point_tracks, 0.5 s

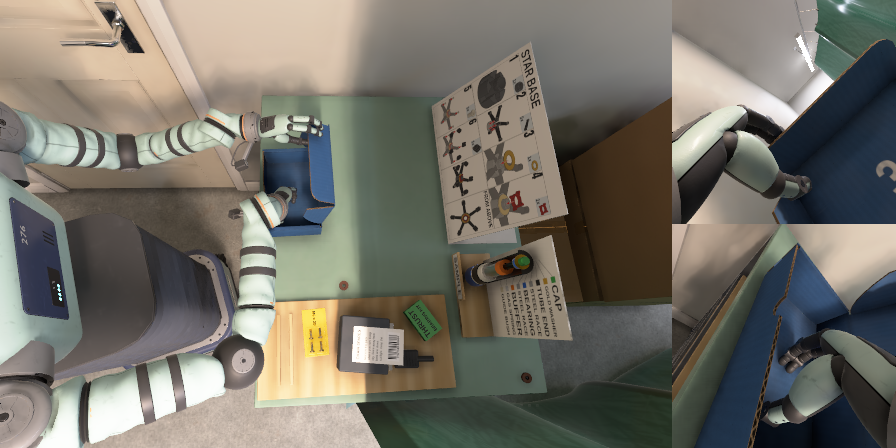R -132 -38 950, 3 41 91, 32 -87 38, 50, tips 13 8 105, 18 71 105, 4 70 105. L -53 -193 801, 84 15 52, -54 23 81, 42, tips 12 -11 104, 18 -65 106, 4 -68 105. Base. Camera 930, 7 -27 -96
0: (276.4, 185.6, 0.841)
1: (279.6, 220.1, 0.937)
2: (289.6, 197.4, 0.964)
3: (0.013, 0.008, 0.105)
4: (0.018, 0.071, 0.105)
5: (0.004, 0.070, 0.105)
10: (259.5, 119.8, 0.739)
11: (304.5, 141.5, 0.826)
12: (318.2, 129.5, 0.776)
13: (0.012, -0.011, 0.104)
14: (0.018, -0.065, 0.106)
15: (0.004, -0.068, 0.105)
base: (0.000, 0.000, 0.000)

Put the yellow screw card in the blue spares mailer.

0: (273.6, 179.3, 0.809)
1: (276.5, 217.2, 0.902)
2: (287.6, 192.8, 0.932)
4: (0.019, 0.077, 0.105)
5: (0.004, 0.071, 0.105)
10: (231.0, 99.8, 0.683)
11: (275.3, 128.6, 0.784)
12: (292.5, 116.8, 0.739)
13: (0.012, -0.011, 0.105)
14: (0.018, -0.067, 0.105)
15: (0.004, -0.067, 0.105)
